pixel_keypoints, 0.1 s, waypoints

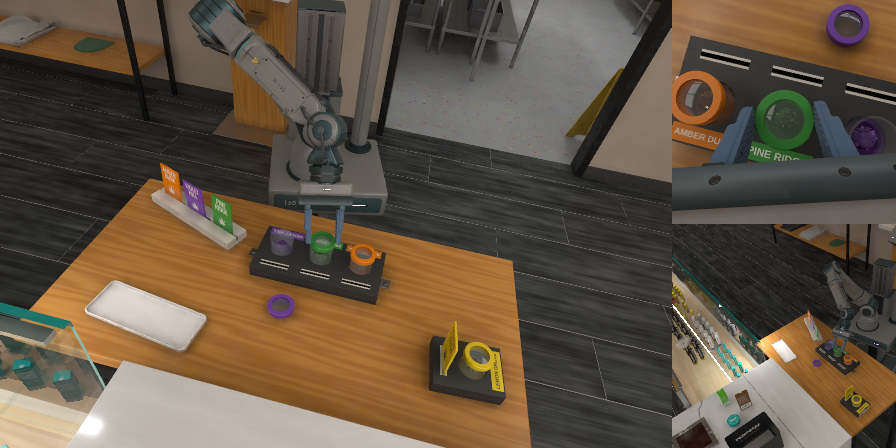R -27 29 936, -4 98 20, -99 -1 -15, 52. Camera 748, 10 -73 -68

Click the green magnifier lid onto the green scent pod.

R489439505500523504472523506
